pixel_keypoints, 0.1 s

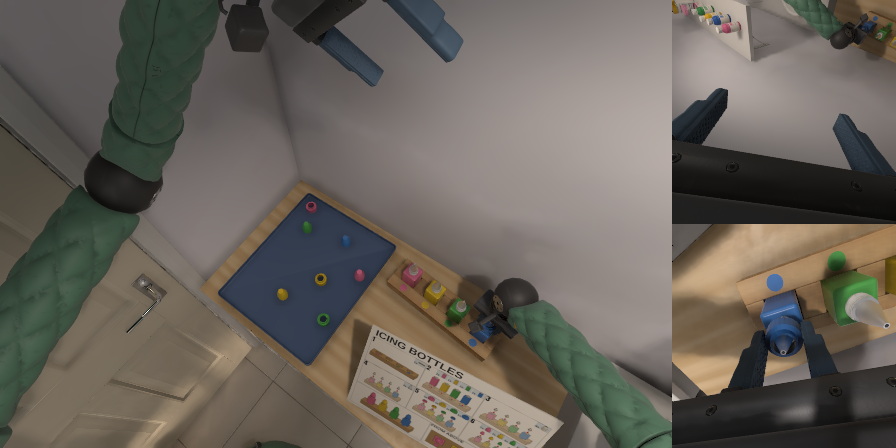R 398 261 1030, 6 49 87, -67 -63 40, 35. L 64 -157 378, 76 46 45, -44 -14 89, 110. Base. Camera 1169, -6 -49 -87

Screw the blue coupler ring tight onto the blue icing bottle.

R664628505656658506644638503 L465126500 B500500500
